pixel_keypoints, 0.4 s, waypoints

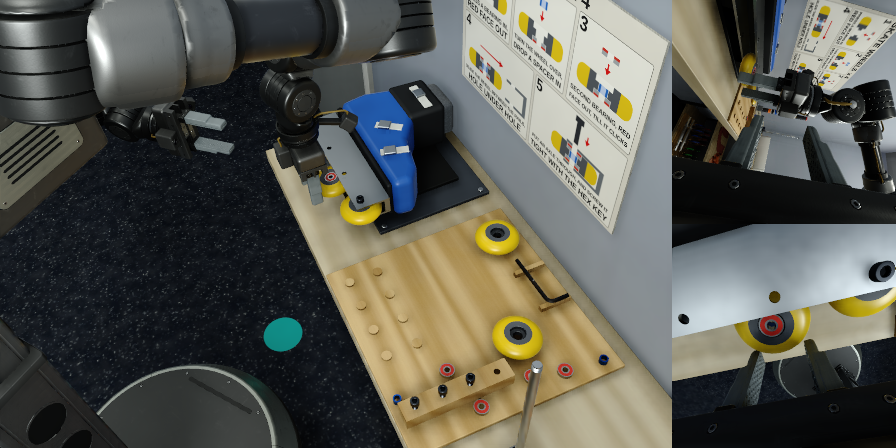R -44 -65 1145, 13 66 74, 35 67 -65, 46. L -202 -156 1145, 91 22 -35, -13 -65 -75, 46. Camera 1605, -13 -66 -74

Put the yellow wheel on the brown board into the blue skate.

R478364498482424498495459498 L331351500
